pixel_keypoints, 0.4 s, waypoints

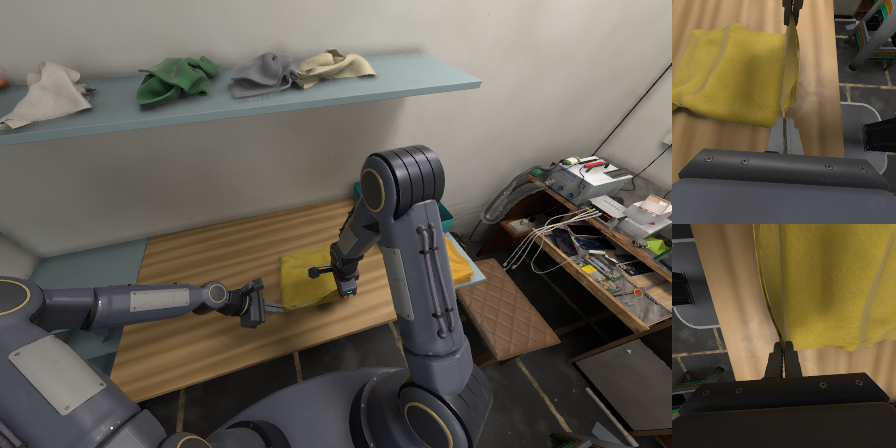R 16 216 789, -5 65 76, -29 -74 61, 3. L -179 261 752, 58 37 73, 29 74 -61, 2. Base. Camera 1570, 0 -68 -73

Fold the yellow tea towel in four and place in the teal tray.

R506544477503580482500566488 L403591479438602489438596481 B500501500
